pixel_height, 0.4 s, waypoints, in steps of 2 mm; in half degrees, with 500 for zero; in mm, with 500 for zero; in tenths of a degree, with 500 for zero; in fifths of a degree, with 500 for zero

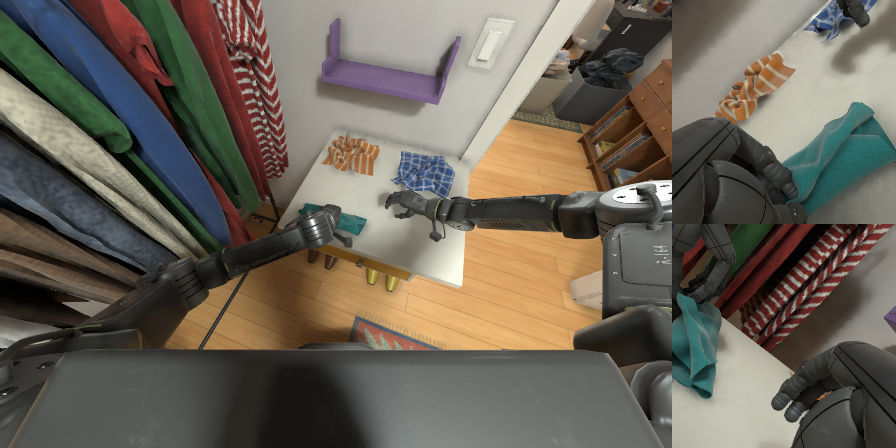R 193 577 420, -38 88 28, -71 -47 52, 30, tips 13 18 105, 18 61 105, 3 61 105, -10 61 102, -23 63 92. L 6 591 374, 4 99 15, -26 16 -95, 1, tips 13 -34 104, 17 -48 105, 3 -48 105, -11 -43 102, -23 -45 92. Base. Head 0 57. Camera 1456, 1 84 54, 100 -2 0

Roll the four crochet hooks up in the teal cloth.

R392210440500500500501t500499500i500501500m500501501r500500500l500500500 L349225432487490503502t500501500r500500500l500500500
